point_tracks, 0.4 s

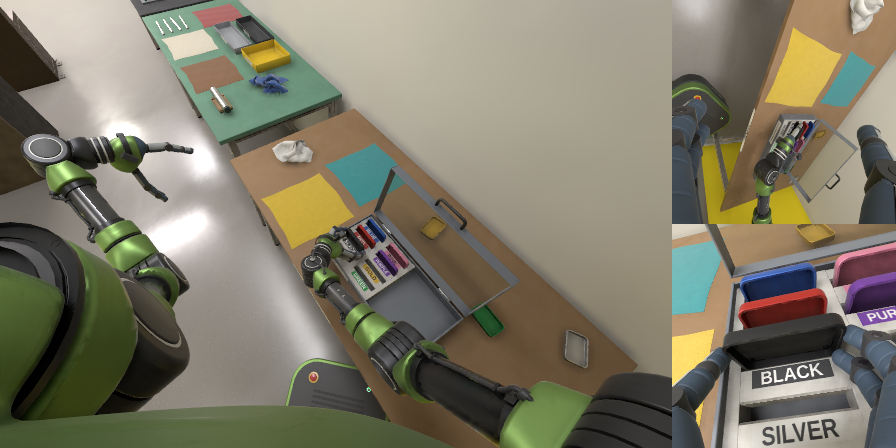R 57 63 982, 69 -8 72, 49 78 -39, 93, tips 0 -56 145, 12 57 146, -12 50 147. L -446 -140 755, 50 26 82, 53 -85 -5, 126, tips 0 75 145, 12 -74 147, -12 -74 147. Base. Camera 1774, 0 -53 -85
0: (327.1, 245.4, 0.896)
1: (343.0, 228.3, 1.004)
2: (359.2, 253.6, 0.961)
3: (0.000, -0.056, 0.145)
4: (0.012, 0.057, 0.146)
5: (-0.012, 0.050, 0.147)
10: (123.7, 151.5, 0.656)
11: (186.5, 149.5, 0.751)
12: (160.1, 194.8, 0.758)
13: (0.000, 0.075, 0.145)
14: (0.012, -0.074, 0.147)
15: (-0.012, -0.074, 0.147)
base: (0.000, 0.000, 0.000)

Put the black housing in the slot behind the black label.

0: (327.1, 245.4, 0.896)
1: (342.2, 227.1, 1.006)
2: (360.0, 254.9, 0.958)
3: (0.000, -0.062, 0.145)
4: (0.012, 0.063, 0.146)
5: (-0.012, 0.059, 0.147)
10: (123.7, 151.5, 0.656)
11: (186.5, 149.5, 0.751)
12: (160.0, 194.8, 0.759)
